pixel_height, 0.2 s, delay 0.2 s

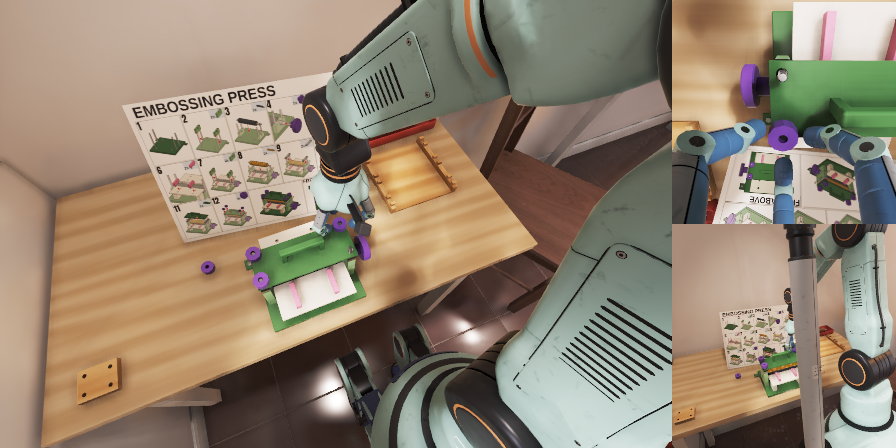R 5 507 300, -1 100 0, -99 -1 15, 37, tips 0 -27 147, 18 19 146, -23 13 147. Base. Head -22 60. Camera 642, 0 87 50, 100 0 0

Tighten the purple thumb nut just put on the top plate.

R339221131500391499501i506494501m500500500 B500500500 E500499
